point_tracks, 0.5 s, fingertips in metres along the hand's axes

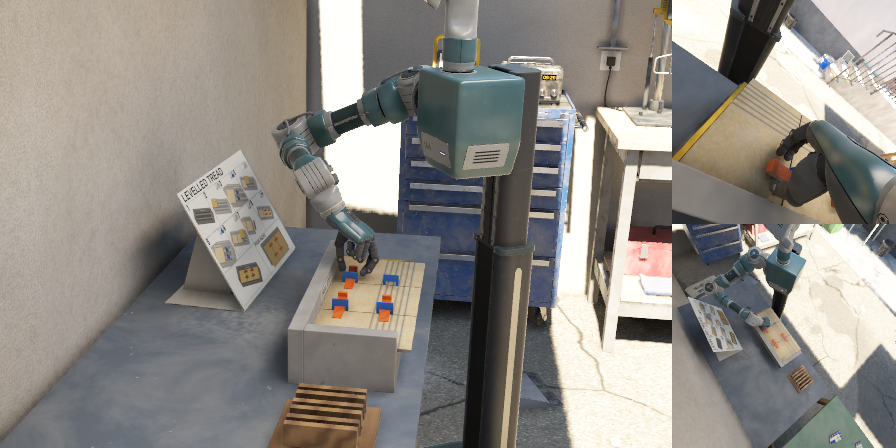R 41 96 1916, -8 95 31, 97 15 -20, 32, tips 14 21 125, 23 69 126, 7 69 125, -10 42 58, -22 41 53. Base. Camera 809, 1 -95 -32
0: (358.3, 215.1, 1.878)
1: (342.0, 264.2, 1.921)
2: (364.8, 268.0, 1.910)
3 thumb: (0.014, 0.021, 0.125)
4 index: (0.023, 0.069, 0.126)
5 middle: (0.007, 0.069, 0.125)
6 ring: (-0.010, 0.042, 0.058)
7 little: (-0.022, 0.041, 0.053)
base: (0.000, 0.000, 0.000)

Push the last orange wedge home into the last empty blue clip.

0: (357.6, 203.0, 1.876)
1: (338.1, 251.9, 1.920)
2: (367.2, 256.9, 1.905)
3 thumb: (0.015, 0.016, 0.125)
4 index: (0.023, 0.078, 0.126)
5 middle: (0.007, 0.079, 0.125)
6 ring: (-0.010, 0.041, 0.065)
7 little: (-0.022, 0.040, 0.058)
